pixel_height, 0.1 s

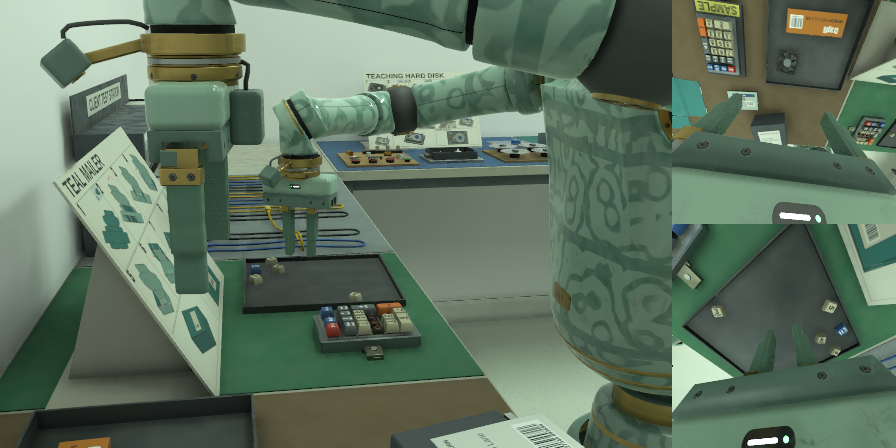R -58 337 1060, -1 100 -1, -96 -1 27, 25. L -96 151 478, 0 100 0, -3 0 100, 110. Base. Camera 408, 0 27 96, 100 0 0

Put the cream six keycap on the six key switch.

R285245061500515500500 L205246257
